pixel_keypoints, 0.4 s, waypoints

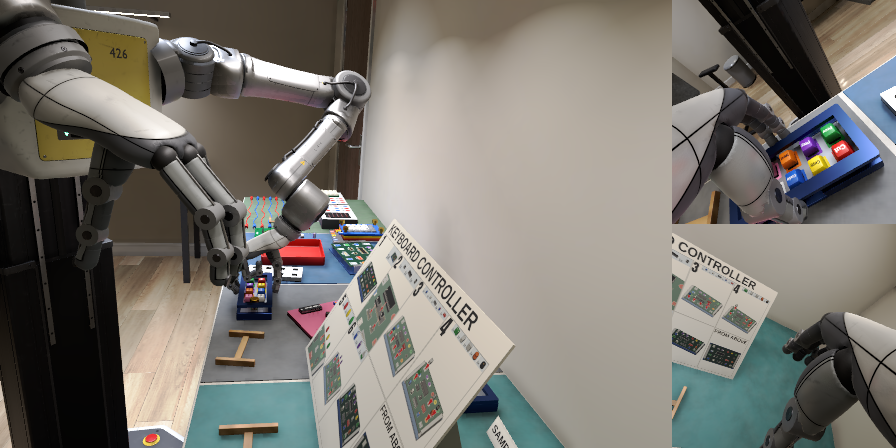R -144 26 371, -1 96 28, 99 5 -13, 104, tips 9 -10 133, 25 112 135, 7 113 135, -11 113 131. L -183 142 1035, -7 95 29, 99 3 16, 70, tips 11 -7 134, 26 -93 136, 6 -94 135, -11 -46 62. Base. Camera 480, 6 -96 -28

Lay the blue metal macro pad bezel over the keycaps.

R308320500 L420525503435599502403599504t501494500i500503500m501504499r500500501 B500500500
